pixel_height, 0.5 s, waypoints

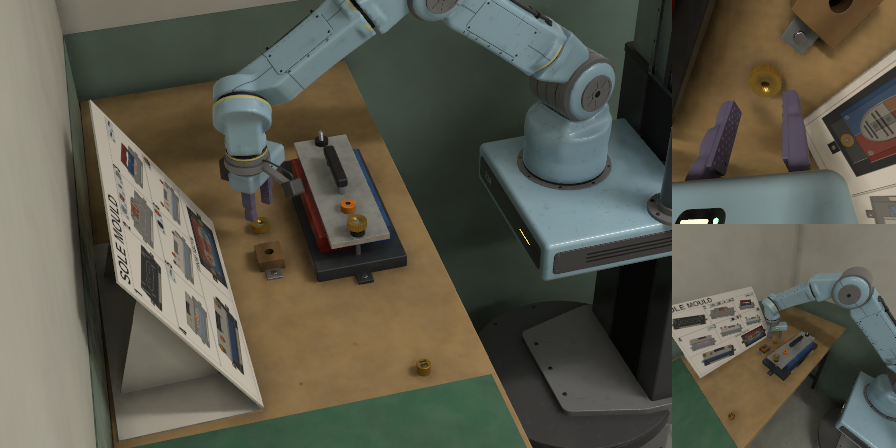R -178 1056 1392, -1 100 0, -45 -1 -89, 39. Base. Camera 1106, -3 62 79, 100 4 0

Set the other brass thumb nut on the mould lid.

R255226017 B500500500
